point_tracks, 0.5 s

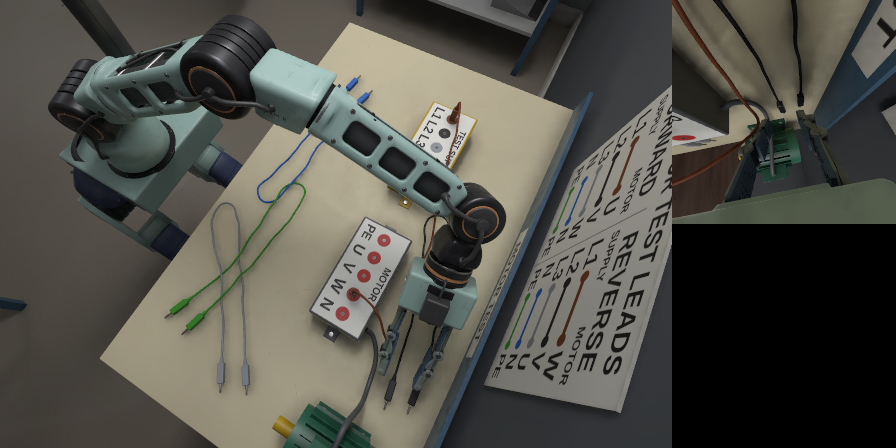R 109 232 592, -25 88 40, 92 34 -18, 46. Base. Camera 700, -5 -35 -94
0: (428.4, 308.2, 0.544)
1: (383.0, 358.5, 0.598)
2: (421.8, 375.2, 0.587)
base: (0.000, 0.000, 0.000)

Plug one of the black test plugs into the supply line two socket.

0: (417.2, 313.9, 0.554)
1: (383.2, 368.3, 0.604)
2: (411.7, 377.6, 0.597)
